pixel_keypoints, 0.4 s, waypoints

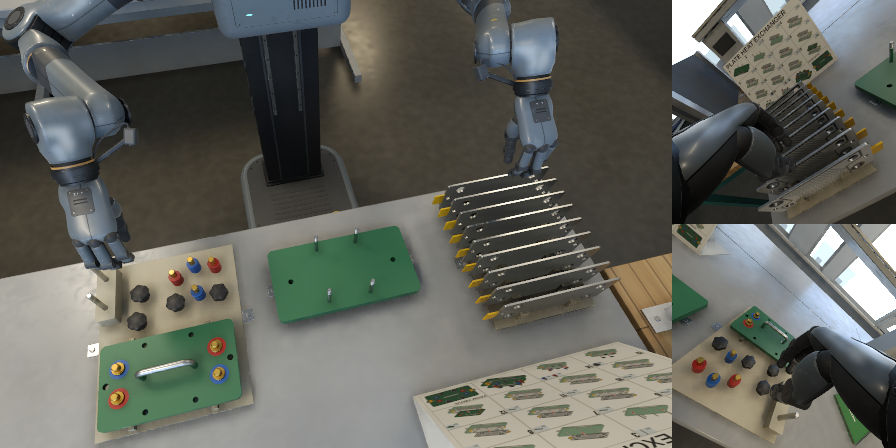R -369 39 725, -1 54 84, 24 82 -52, 27, tips 17 25 123, 25 68 124, 6 69 125, -15 69 121. L 350 -119 826, -1 55 83, -24 -81 53, 16, tips 16 -31 124, 25 -63 125, 6 -63 124, -13 -40 67. Base. Camera 803, 2 -52 -86

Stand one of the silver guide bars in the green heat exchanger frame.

R214491543252532535250568529t500499500i500500500r500500500 L715329569688392555696406558t500500500i500500499m500500500r500500500 B500500500
